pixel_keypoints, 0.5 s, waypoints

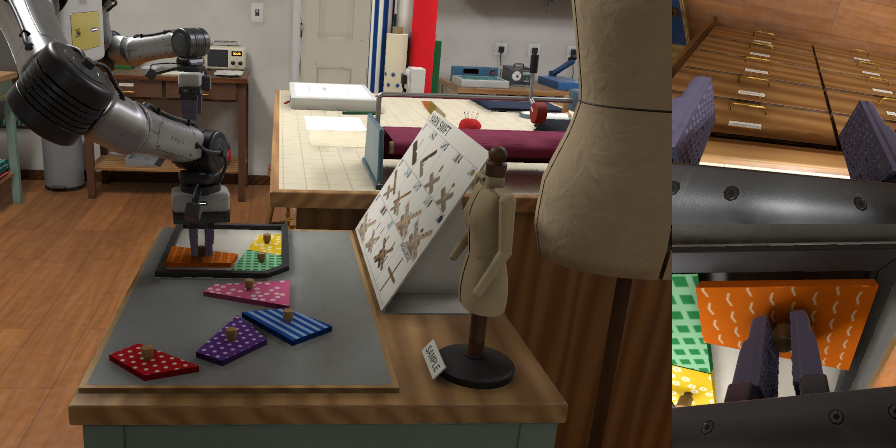R -236 39 1264, -4 95 30, -97 4 -24, 13. L -369 -287 1842, -4 95 30, -7 -31 95, 94. Base. Camera 482, 4 -95 -30

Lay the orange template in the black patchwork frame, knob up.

R364442500371540499359541501 L355261500 B500500500
